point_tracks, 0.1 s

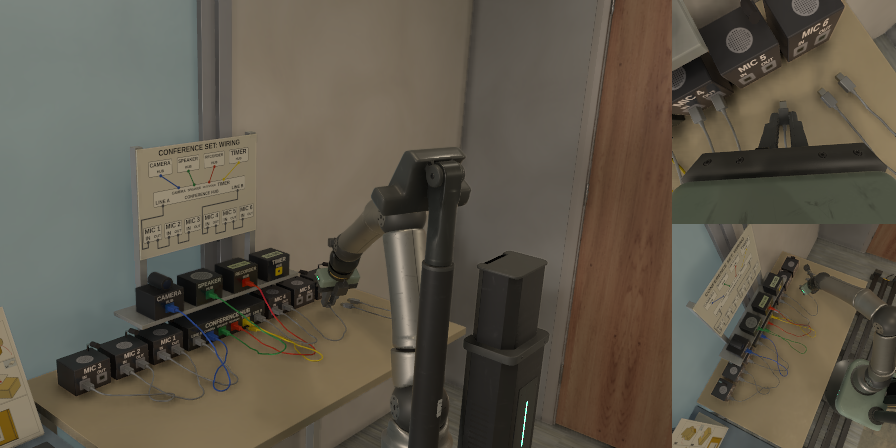R -21 211 1983, -24 69 68, 91 -8 41, 14. Base. Camera 806, 4 -96 -28
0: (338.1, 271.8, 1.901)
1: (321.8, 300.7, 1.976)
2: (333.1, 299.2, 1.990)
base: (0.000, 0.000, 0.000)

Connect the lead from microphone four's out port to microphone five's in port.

0: (334.6, 270.8, 1.909)
1: (318.0, 300.1, 1.981)
2: (324.2, 298.7, 1.992)
